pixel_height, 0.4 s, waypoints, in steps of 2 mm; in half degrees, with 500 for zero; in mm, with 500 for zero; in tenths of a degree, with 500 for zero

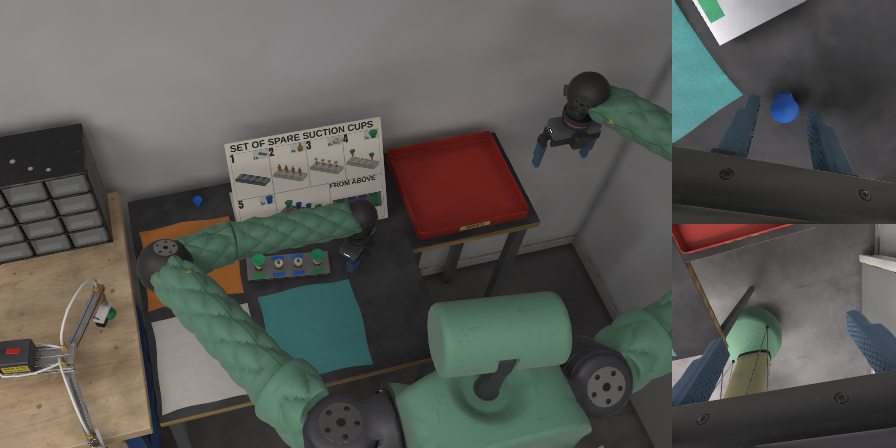R 570 1333 1117, 0 100 0, 96 0 26, 110. L 115 1717 1060, 0 100 0, 50 0 86, 43. Base. Camera 2602, 3 82 57, 100 -4 0

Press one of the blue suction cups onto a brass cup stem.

R559156635 L354262436500500500500 B500500500
